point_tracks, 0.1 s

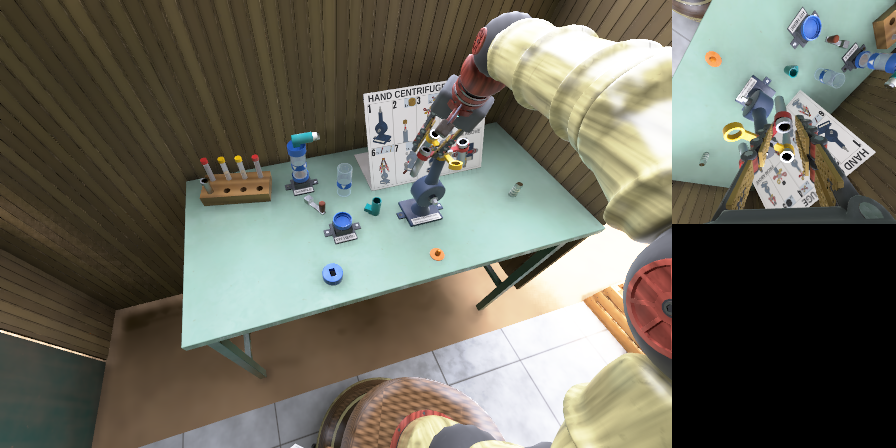R 224 -187 678, -8 25 96, -83 -55 8, 37. Base. Camera 714, 0 -58 -81
0: (452.4, 113.6, 0.562)
1: (438.8, 151.3, 0.675)
2: (418.3, 138.7, 0.680)
base: (0.000, 0.000, 0.000)

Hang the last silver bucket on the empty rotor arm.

0: (453.6, 111.3, 0.558)
1: (439.6, 149.6, 0.671)
2: (419.1, 137.0, 0.676)
